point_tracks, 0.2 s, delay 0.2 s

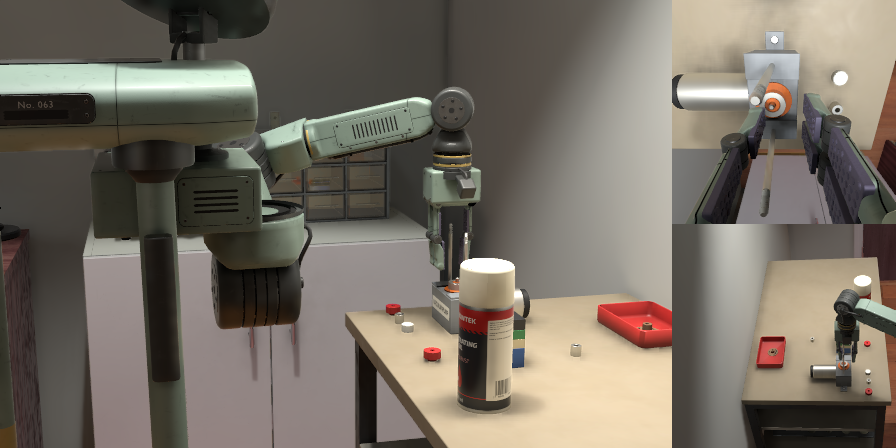R 192 53 1561, 1 98 20, -98 5 -20, 33. Base. Camera 486, -1 -98 -20
0: (450.6, 184.0, 1.537)
1: (464.6, 253.7, 1.566)
2: (434.3, 255.6, 1.556)
base: (0.000, 0.000, 0.000)

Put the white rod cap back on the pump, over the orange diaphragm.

0: (409.7, 195.8, 1.513)
1: (424.6, 266.5, 1.542)
2: (393.5, 268.4, 1.532)
